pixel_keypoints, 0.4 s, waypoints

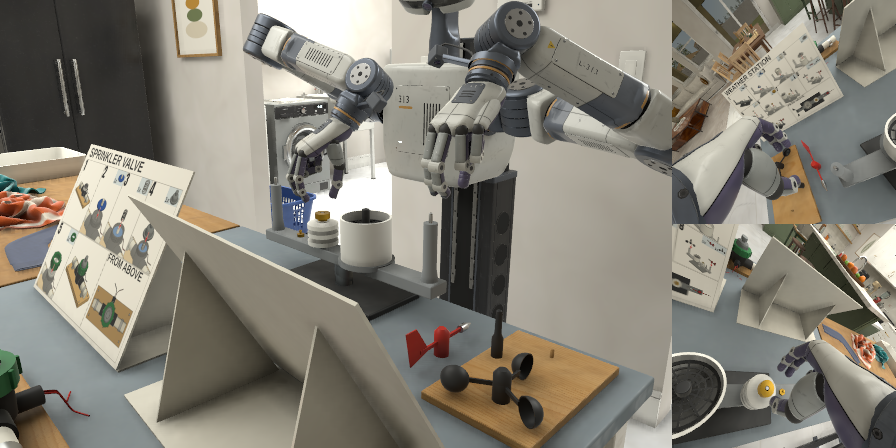R -32 -58 1028, 2 96 29, -97 9 -22, 38, tips 14 21 124, 24 74 125, 6 73 125, -10 41 60, -21 39 54. L 161 -57 766, 3 96 29, 69 -23 69, 44, tips 15 -16 125, 24 -73 126, 6 -76 125, -10 -40 66, -22 -39 60. Camera 417, -3 -96 -29

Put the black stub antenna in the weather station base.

R447316544463407544437411539t500500500i500500500m501500500r500501504l500500505 L653410472656533468639547478t500491500i499504499m500507500r500500500l500500500
